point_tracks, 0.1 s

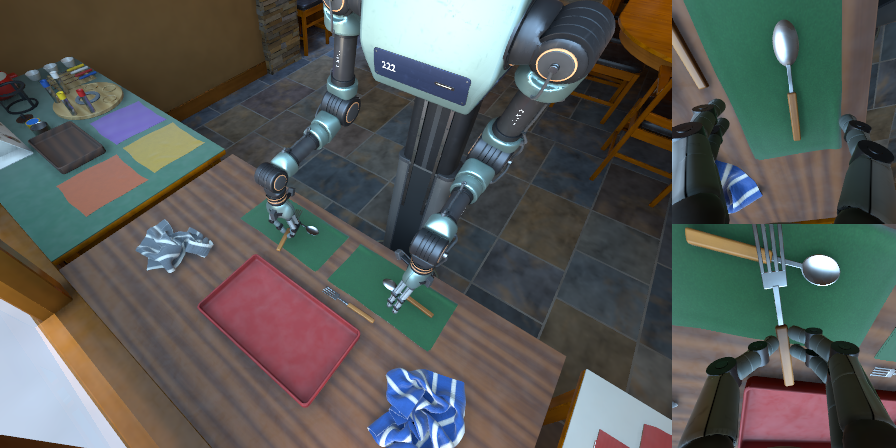R -163 22 1101, 7 64 77, 92 25 -29, 10, tips 0 -14 146, 12 12 147, -12 14 147. L 217 197 956, 1 62 78, 81 -46 36, 126, tips 0 72 145, 12 -72 146, -12 -71 147. Base. Camera 1724, 0 -62 -78
0: (278.6, 204.9, 1.009)
1: (281.8, 228.5, 1.105)
2: (289.8, 230.8, 1.097)
3: (0.000, -0.014, 0.146)
4: (0.012, 0.012, 0.147)
5: (-0.012, 0.014, 0.147)
10: (418.4, 270.4, 0.862)
11: (428.5, 278.4, 0.982)
12: (391.4, 305.7, 0.930)
13: (0.000, 0.072, 0.145)
14: (0.012, -0.072, 0.146)
15: (-0.012, -0.071, 0.147)
base: (0.000, 0.000, 0.000)

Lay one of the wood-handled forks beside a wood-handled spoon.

0: (279.6, 200.8, 1.018)
1: (284.0, 224.9, 1.113)
2: (288.8, 227.1, 1.105)
3: (0.000, -0.008, 0.143)
4: (0.012, 0.008, 0.145)
5: (-0.012, 0.008, 0.145)
13: (0.000, 0.072, 0.146)
